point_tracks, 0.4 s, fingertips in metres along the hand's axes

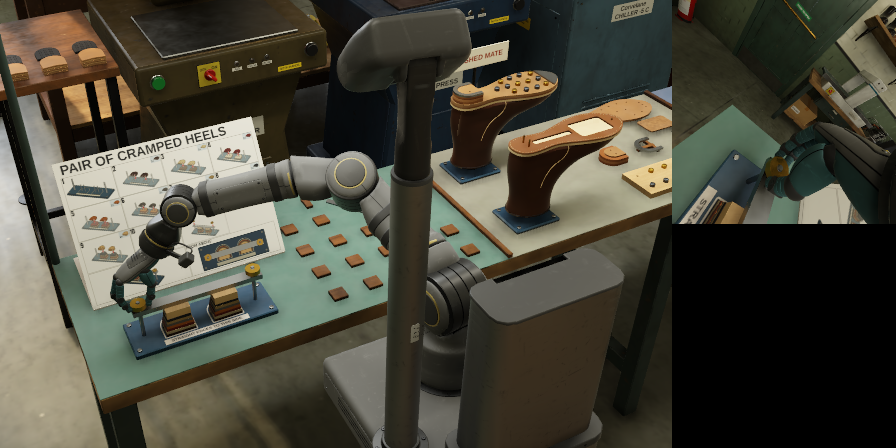R -370 148 1579, 2 81 58, -95 20 -24, 23, tips 12 22 104, 18 57 106, 4 57 106. Base. Camera 1133, -2 -81 -59
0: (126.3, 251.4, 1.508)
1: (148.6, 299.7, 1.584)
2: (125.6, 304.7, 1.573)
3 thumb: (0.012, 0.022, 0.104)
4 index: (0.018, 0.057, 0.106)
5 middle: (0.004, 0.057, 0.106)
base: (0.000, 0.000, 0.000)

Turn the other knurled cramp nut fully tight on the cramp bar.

0: (126.8, 251.5, 1.509)
1: (143.7, 303.5, 1.576)
2: (131.6, 300.8, 1.583)
3 thumb: (0.016, 0.043, 0.098)
4 index: (0.017, 0.042, 0.100)
5 middle: (0.004, 0.048, 0.102)
